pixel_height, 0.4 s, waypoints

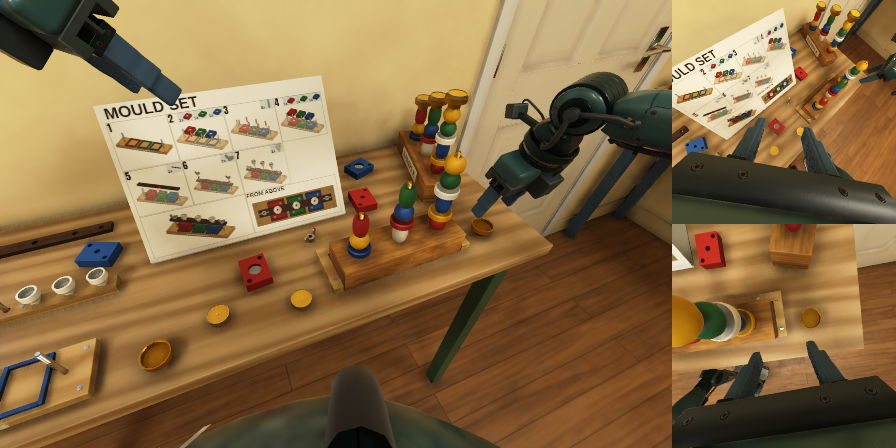R 281 363 422, -11 97 24, 90 0 43, 61. L -192 121 328, 32 81 48, 84 -1 -55, 51. Base. Camera 500, 0 70 72, 100 0 0

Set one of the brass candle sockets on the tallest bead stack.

R490208071473500487500 L146083379 B500500500
